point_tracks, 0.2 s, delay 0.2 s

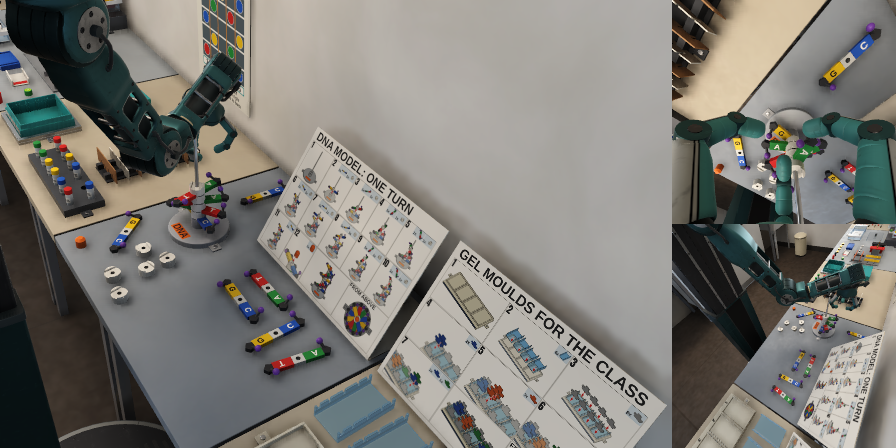R -306 -163 1587, -9 79 61, 74 46 -49, 46, tips 0 -32 136, 27 16 137, -27 16 136. Base. Camera 1016, 8 -79 -61
0: (200.9, 106.4, 1.514)
1: (193.5, 146.9, 1.603)
2: (211.9, 158.6, 1.571)
3: (0.000, -0.032, 0.136)
4: (0.027, 0.016, 0.137)
5: (-0.027, 0.016, 0.136)
base: (0.000, 0.000, 0.000)

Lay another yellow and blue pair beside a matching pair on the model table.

0: (243.8, 88.7, 1.531)
1: (235.9, 128.9, 1.624)
2: (251.6, 141.6, 1.585)
3: (0.000, -0.032, 0.137)
5: (-0.027, 0.015, 0.136)
